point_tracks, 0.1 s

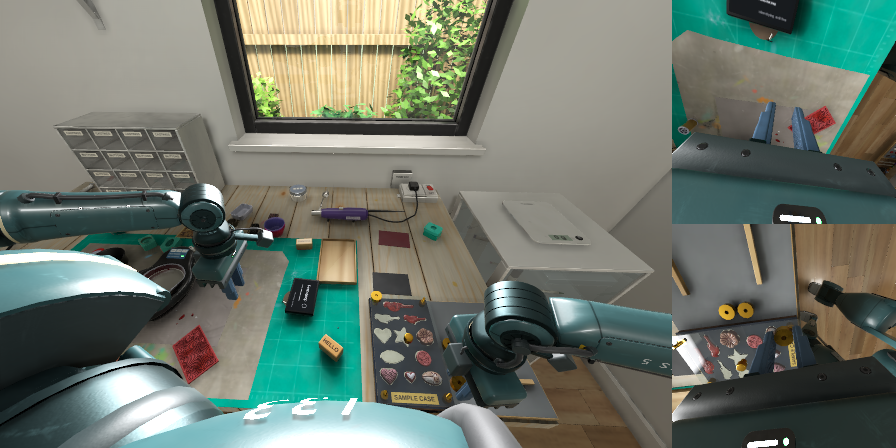R 209 267 407, 1 78 63, 6 62 -78, 25. L -215 136 514, -2 78 63, -9 63 -77, 24. Base. Head 28 40. Camera 547, 0 -77 -64
0: (485.7, 349.1, 0.331)
1: (452.7, 366.7, 0.424)
2: (464.8, 396.9, 0.389)
10: (218.1, 246.4, 0.438)
11: (229.9, 295.5, 0.497)
12: (238.4, 278.3, 0.531)
base: (0.000, 0.000, 0.000)
head: (0.482, 0.697)

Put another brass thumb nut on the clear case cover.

0: (449.9, 349.4, 0.329)
1: (423.8, 369.8, 0.418)
2: (435.3, 394.0, 0.391)
10: (217.9, 246.4, 0.439)
11: (229.8, 295.5, 0.497)
12: (238.4, 278.3, 0.531)
head: (0.479, 0.697)
